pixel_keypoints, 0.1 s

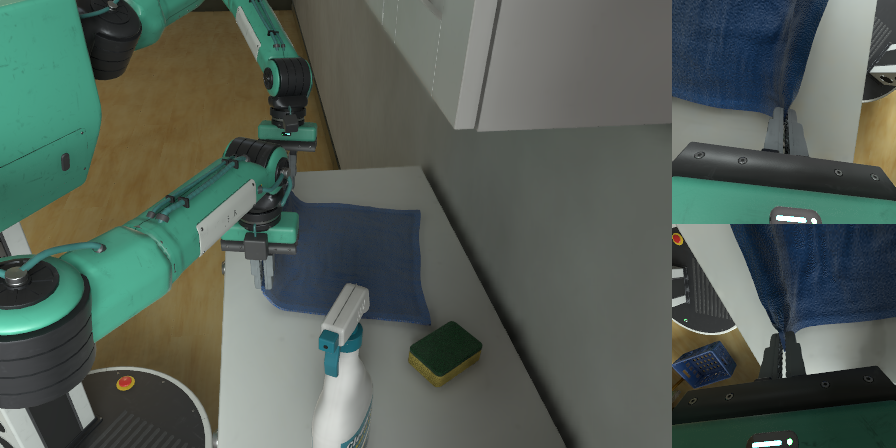R -115 89 871, -2 81 59, 100 5 -4, 5. L -97 -84 1111, -4 92 40, -100 -5 3, 3. Camera 645, 2 -81 -59

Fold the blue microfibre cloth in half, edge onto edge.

R437467477432561479450563479 L464330483459419484468419484
